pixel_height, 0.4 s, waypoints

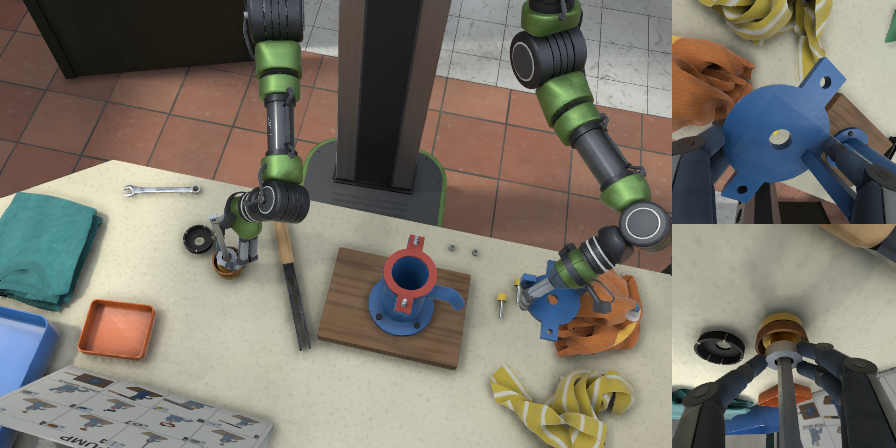R -211 1220 560, -36 88 -30, 62 -2 -79, 30, tips 0 -26 144, 12 21 145, -12 20 144. L 390 1116 426, -19 98 -9, -92 -20 -32, 66, tips 0 43 143, 12 -41 145, -12 -39 145. Camera 1277, 1 89 46, 100 -1 0

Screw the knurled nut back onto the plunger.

R226255055503551502485t500515496i500490497m500492499 L545298162500500500485t500471494i500521498m500514499
